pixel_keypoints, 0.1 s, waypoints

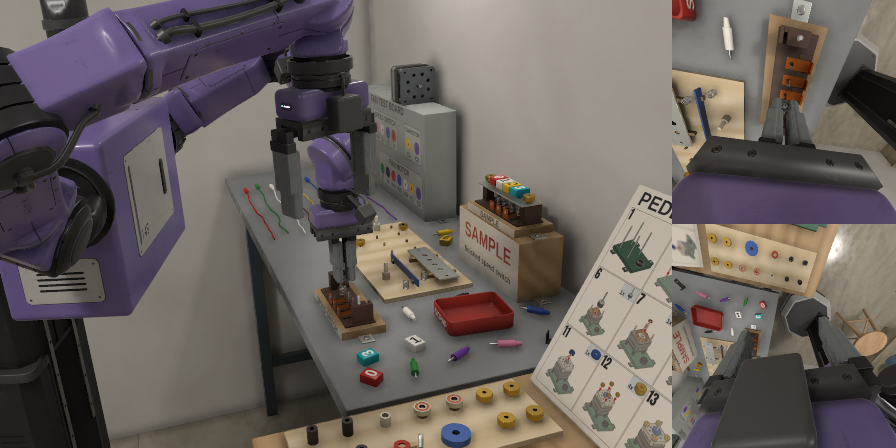R -7 -33 758, 7 94 35, -77 27 -58, 94. L 14 83 1141, 6 94 35, -96 15 -25, 10. Base. Camera 545, -6 -94 -35

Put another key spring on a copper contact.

R485295500530436501452473501 L503481504500581504514578503 B500500500
